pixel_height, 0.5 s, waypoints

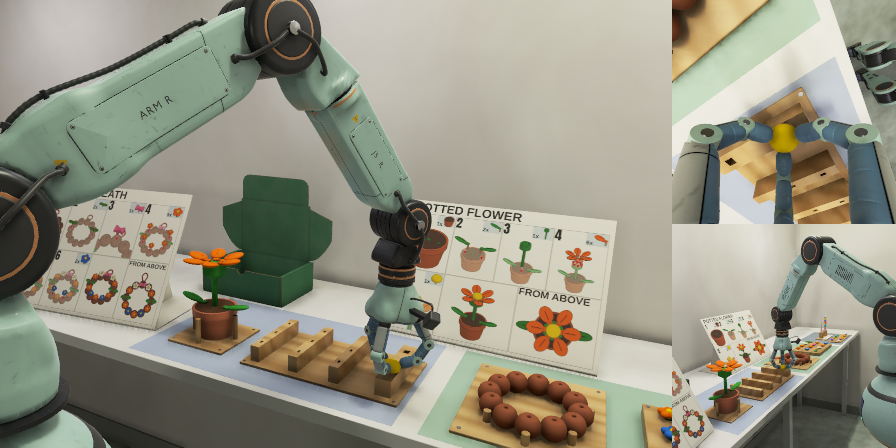R 104 419 825, -1 100 -1, -100 -1 -3, 27, tips 0 -22 132, 19 11 133, -19 10 133. Base. Camera 457, 1 21 98, 100 -3 0

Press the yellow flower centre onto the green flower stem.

R389354058501500500485t500507496i489494493m511494493 B500500500
